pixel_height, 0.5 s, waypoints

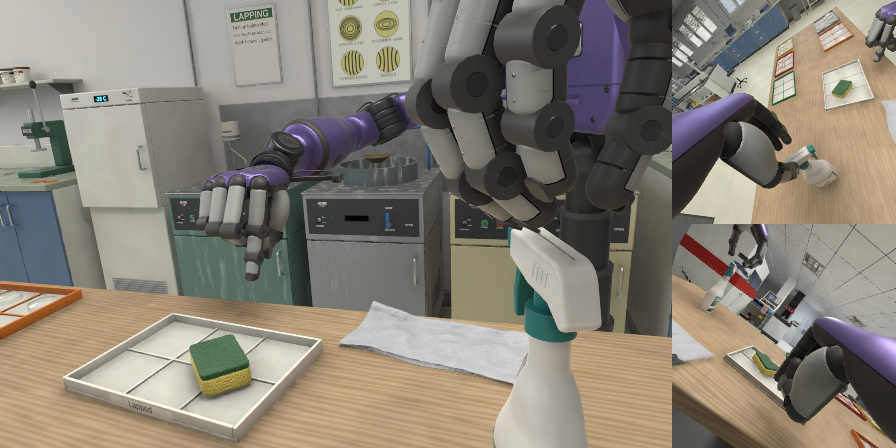R -166 277 769, -12 81 -58, -16 -59 -79, 0, tips 37 77 140, 30 82 217, 10 76 130, -17 71 116, -39 68 104. L 135 60 299, 0 100 0, 100 0 4, 44, tips 26 -47 218, 37 -117 219, 7 -117 219, -22 -118 213, -48 -122 191. Camera 373, -2 26 97, 100 7 0

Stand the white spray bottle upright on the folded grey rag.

R250268096501501500500t500500500i499502500m500500500r500500500l500500500 L547254261500500500487t500492498i500504499m500502499r500501500l500502500
